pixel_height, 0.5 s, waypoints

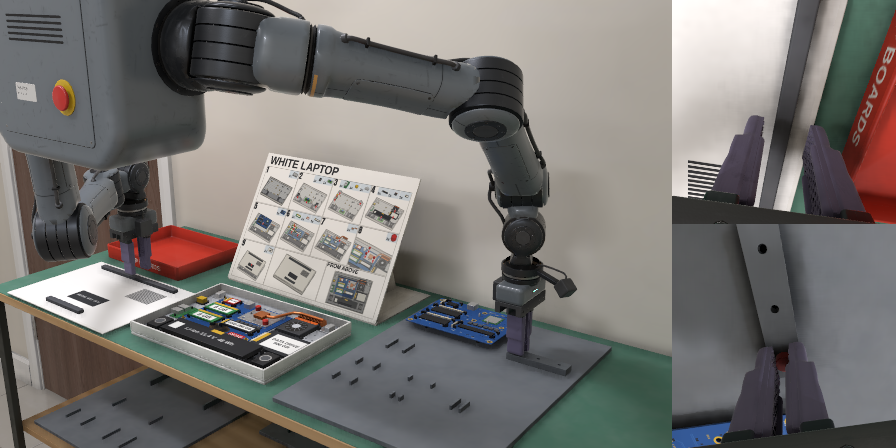R 306 635 1310, 0 100 0, -62 0 -79, 10. L -454 628 1729, 0 100 0, 64 0 77, 31. Base. Camera 671, -1 30 95, 100 2 0

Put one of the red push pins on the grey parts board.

R517343037500500500515 L136265042 B500500500
